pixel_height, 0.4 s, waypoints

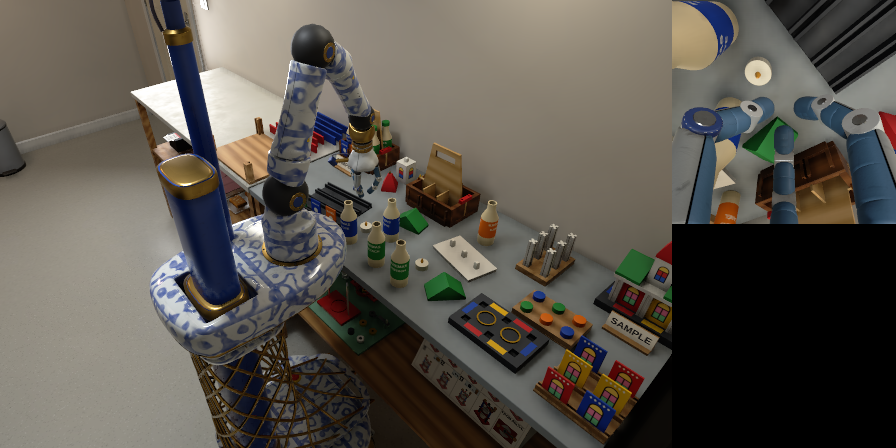R 53 814 1246, 2 100 4, 42 -5 90, 20, tips 0 -18 147, 16 9 147, -16 9 147. Base. Camera 947, -2 60 80, 100 4 0

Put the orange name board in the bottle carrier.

R330196111496539504500t500500500i500500500m501500500 B500500500
